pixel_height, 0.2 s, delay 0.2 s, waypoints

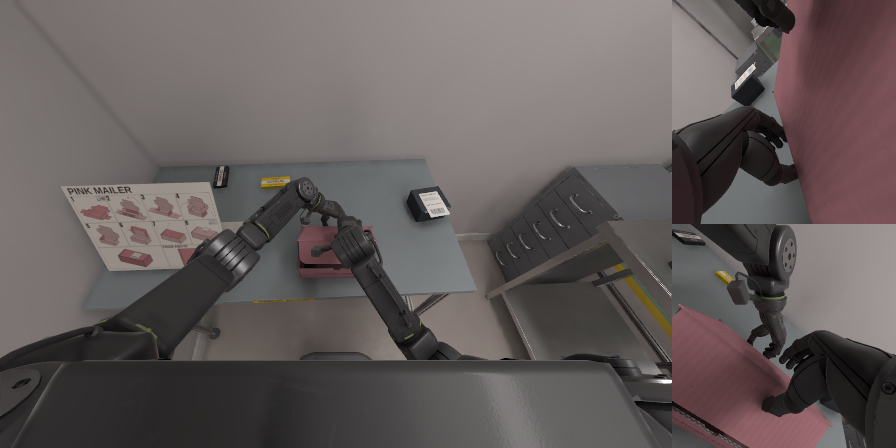R 21 558 331, 0 99 13, 0 -13 99, 49, tips 12 5 105, 18 66 105, 3 67 105, -10 67 102, -23 68 92. L -9 662 441, 0 100 -2, -99 -1 -13, 32, tips 11 -17 104, 17 -62 105, 3 -62 105, -11 -62 103, -23 -64 92. Base. Head 0 56. Camera 736, 0 83 56, 100 0 0

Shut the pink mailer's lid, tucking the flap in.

R342243148502500500484t502515499i500500500r500499500l499500499 L333224074500499500501t503501501i500500500r499501500l500500500 B499501500 E502499
